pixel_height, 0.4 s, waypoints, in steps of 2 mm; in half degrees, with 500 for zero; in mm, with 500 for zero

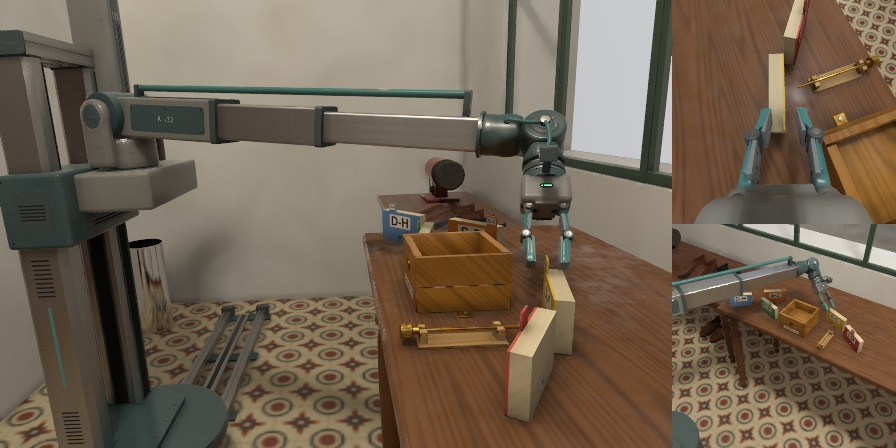R 300 213 652, -22 72 -66, -95 0 32, 32. Camera 1090, -1 22 97, 100 5 0

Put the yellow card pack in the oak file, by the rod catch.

R546257438500500500469
